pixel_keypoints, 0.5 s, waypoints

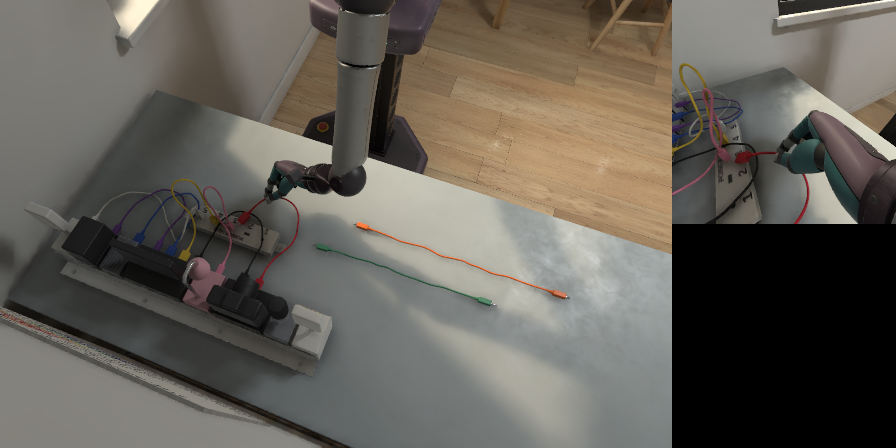R -156 -66 1089, -58 58 57, -43 -82 39, 0, tips 15 40 125, 16 53 126, 6 45 63, -10 41 57, -22 41 52. Base. Camera 1797, -1 -43 -90

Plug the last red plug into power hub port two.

R484417509452452522453437525t502522492i504479492m500500500r500503498l500501499 B500500500
